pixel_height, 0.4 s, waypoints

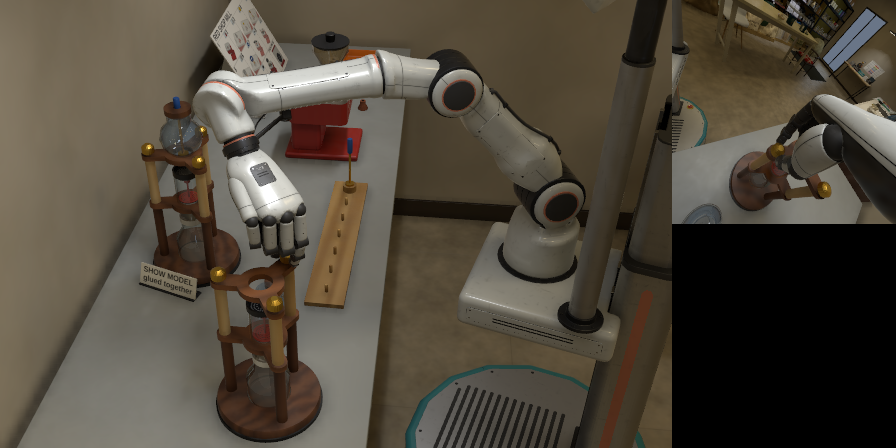R -97 918 1170, 4 100 -2, 55 -4 -84, 6, tips 13 48 177, 28 87 179, 10 63 99, -14 59 88, -30 57 79. Base. Camera 1244, 0 59 81, 100 1 0

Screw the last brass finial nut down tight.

R284251327500500500504t509495500i494504500m500500500r500500500l500500500 B500500500
